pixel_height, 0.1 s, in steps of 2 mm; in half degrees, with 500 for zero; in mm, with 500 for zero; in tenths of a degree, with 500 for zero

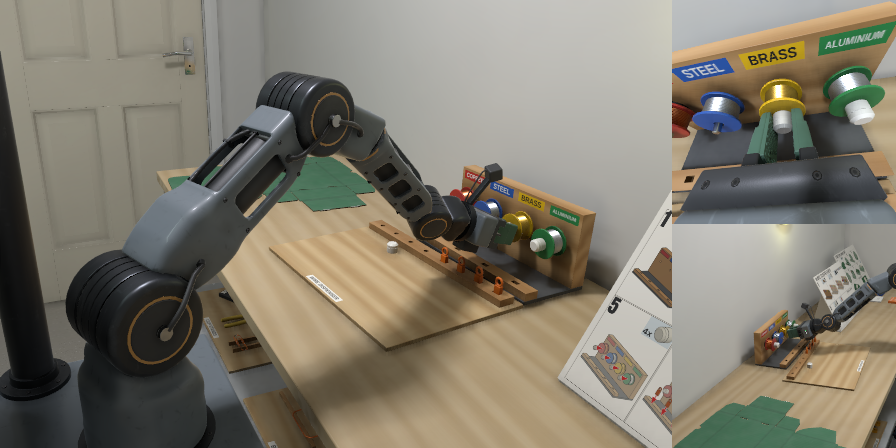R 314 426 1058, 83 34 44, 47 0 -88, 21. Base. Camera 1314, 1 37 93, 100 -2 0

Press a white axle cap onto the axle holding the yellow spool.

R502229444500500500515 B500500500
